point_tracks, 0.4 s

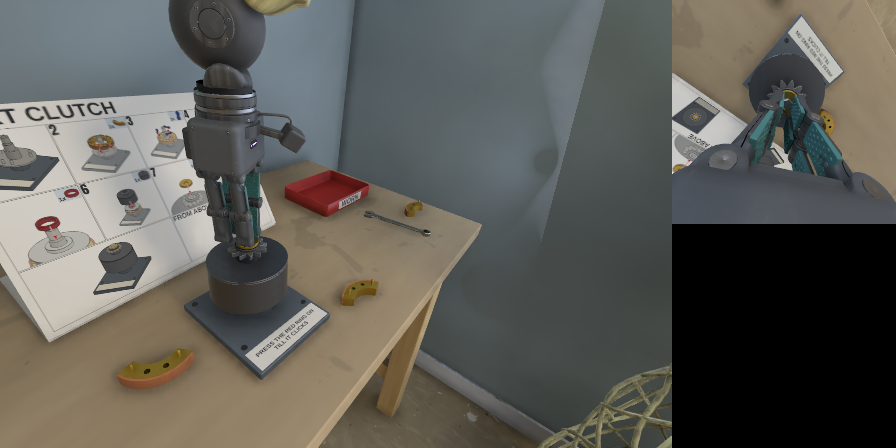R -132 4 420, -9 85 52, -17 50 -85, 12. Camera 375, 10 -86 -50
0: (228.9, 137.7, 0.358)
1: (241.9, 220.4, 0.433)
2: (231.5, 232.5, 0.406)

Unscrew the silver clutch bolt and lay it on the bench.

0: (229.8, 140.9, 0.349)
1: (231.2, 226.4, 0.419)
2: (242.1, 236.4, 0.401)
